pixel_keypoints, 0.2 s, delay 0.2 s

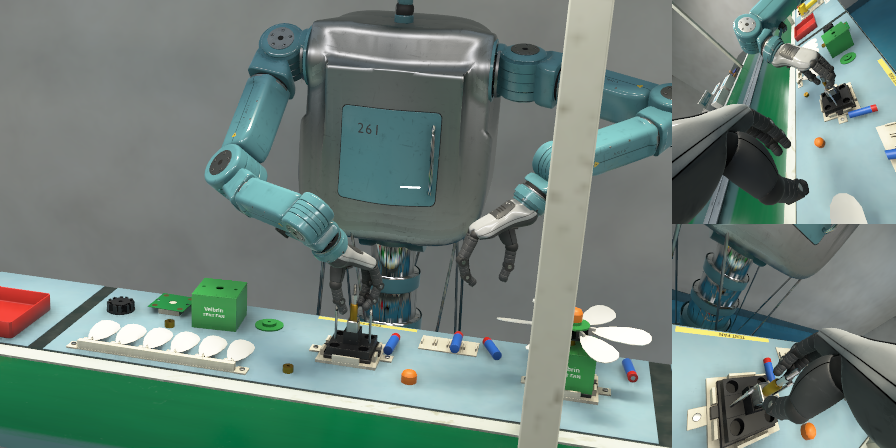R 32 146 1840, -1 93 38, 85 -19 49, 28, tips 15 25 124, 24 68 125, 6 69 125. L 257 87 1730, -5 95 31, 97 -4 25, 46, tips 15 -16 124, 21 -77 126, 4 -77 125. Base. Camera 810, 5 -95 -31

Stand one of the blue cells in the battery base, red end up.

R518482488507577489527570488t500499500i500501501m500500500 L655475500667573500630576500t500500500i500500500m500501500
